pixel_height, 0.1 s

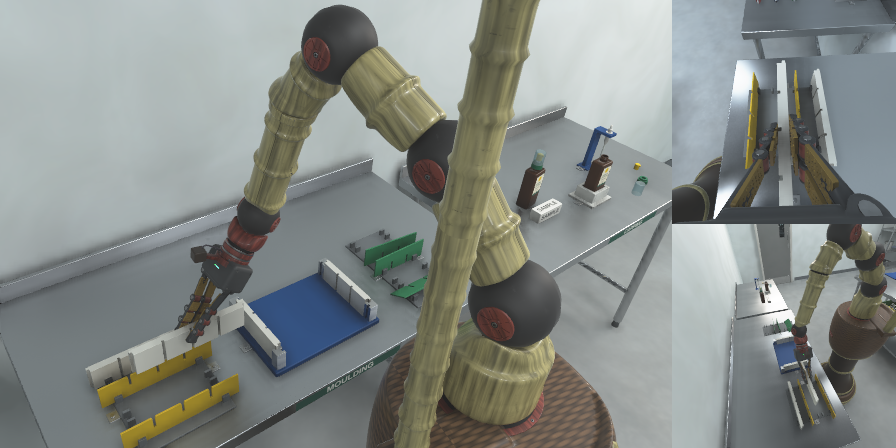R -236 900 841, -46 81 -36, -61 1 79, 16. Base. Camera 1052, 4 59 81, 100 -6 0

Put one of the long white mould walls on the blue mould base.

R210313152501500499492 B500500500
